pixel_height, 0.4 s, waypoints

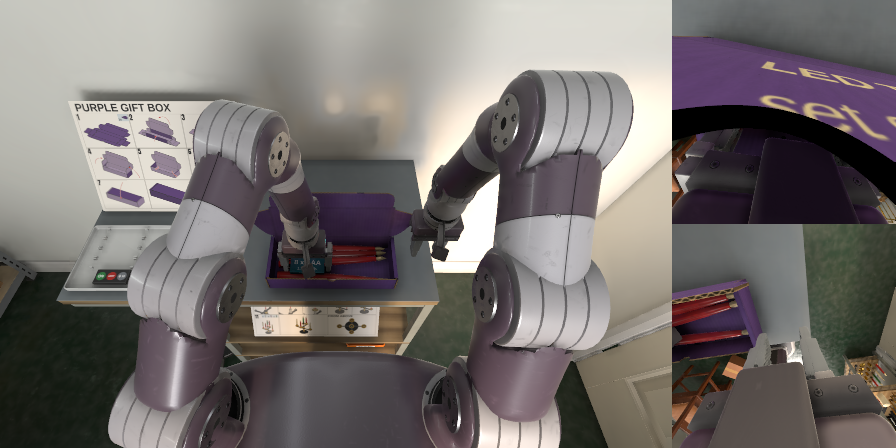R 203 656 386, -1 100 0, 100 1 0, 40. L -72 736 389, 0 100 0, 100 0 -1, 94. Base. Head 0 55. Camera 772, 0 82 57, 100 0 0

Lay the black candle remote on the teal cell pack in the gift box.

R424248117500500500501 L305261048501500500500 B500500500 E500500
